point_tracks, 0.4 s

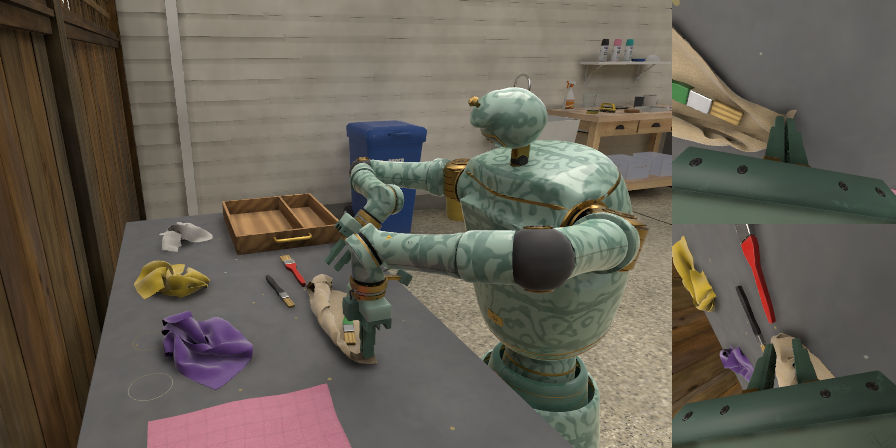R -5 100 1219, -63 77 5, 70 55 46, 23. L 60 242 916, 0 95 33, 32 31 -90, 2. Base. Camera 563, 0 -94 -33
0: (362.8, 225.8, 1.213)
1: (327.2, 257.6, 1.209)
2: (339.0, 266.2, 1.228)
10: (367.3, 292.5, 0.877)
11: (368.2, 351.4, 0.906)
12: (363.9, 345.1, 0.926)
base: (0.000, 0.000, 0.000)

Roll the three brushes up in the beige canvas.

0: (362.8, 225.8, 1.213)
1: (327.2, 257.6, 1.209)
2: (339.0, 266.1, 1.229)
10: (361.3, 288.5, 0.893)
11: (362.2, 346.6, 0.922)
12: (358.0, 340.3, 0.942)
base: (-0.005, 0.018, 0.000)
